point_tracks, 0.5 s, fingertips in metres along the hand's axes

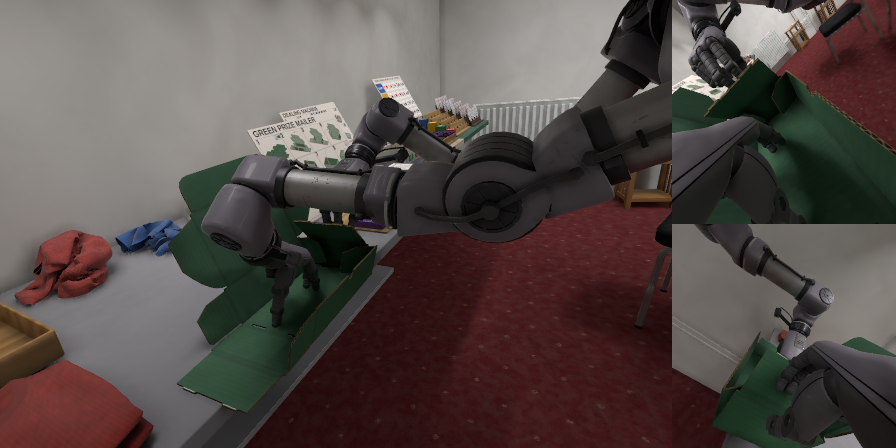R 15 3 748, -8 99 11, -60 4 -80, 32, tips 15 22 124, 22 68 125, 5 71 125, -11 40 66, -27 38 60. L -73 135 667, 1 91 42, -43 38 -82, 96, tips 15 10 123, 26 -106 124, 5 -106 125, -11 -40 66, -27 -38 59. Base. Camera 1150, -11 -93 -36
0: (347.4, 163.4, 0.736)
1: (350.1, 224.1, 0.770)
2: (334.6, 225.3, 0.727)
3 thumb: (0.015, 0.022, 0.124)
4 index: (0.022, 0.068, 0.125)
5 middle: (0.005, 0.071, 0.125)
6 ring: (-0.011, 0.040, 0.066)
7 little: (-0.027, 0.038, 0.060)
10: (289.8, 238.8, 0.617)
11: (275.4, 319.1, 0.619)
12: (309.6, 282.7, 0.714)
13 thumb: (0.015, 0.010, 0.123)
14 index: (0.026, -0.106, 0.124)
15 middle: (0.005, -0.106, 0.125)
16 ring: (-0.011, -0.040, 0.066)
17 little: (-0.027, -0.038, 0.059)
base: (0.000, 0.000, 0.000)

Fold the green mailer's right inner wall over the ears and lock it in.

0: (346.8, 166.0, 0.732)
1: (350.4, 226.9, 0.768)
2: (333.1, 228.4, 0.721)
3 thumb: (0.015, 0.022, 0.125)
4 index: (0.023, 0.076, 0.126)
5 middle: (0.005, 0.073, 0.125)
10: (292.6, 245.4, 0.618)
11: (278.8, 325.8, 0.620)
12: (312.6, 288.8, 0.715)
13 thumb: (0.016, 0.007, 0.124)
15 middle: (0.005, -0.103, 0.127)
17 little: (-0.027, -0.037, 0.060)
